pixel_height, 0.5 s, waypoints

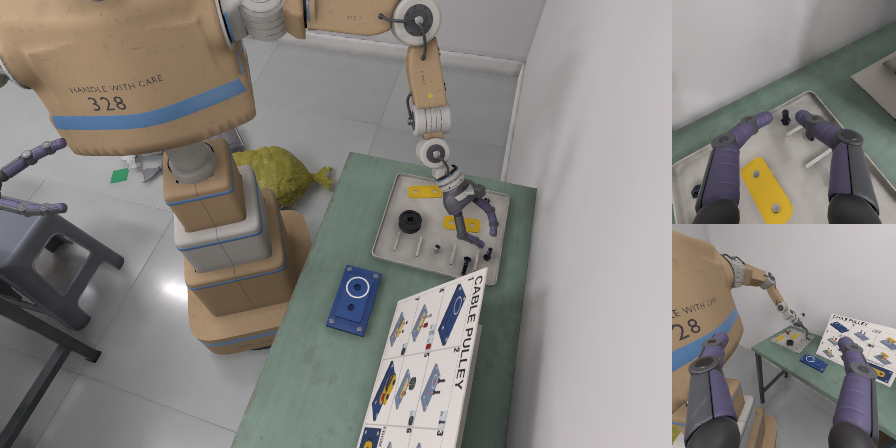R -511 552 469, 94 7 32, 33 0 -95, 126, tips 0 -74 146, 0 74 147. L 273 914 527, 52 65 -56, -74 1 -68, 26, tips 0 22 146, 0 -21 147. Base. Camera 993, -7 84 53, 100 8 0

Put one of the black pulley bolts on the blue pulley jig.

R057174441 L486238074499508500499t500500500i500500500 B500500500
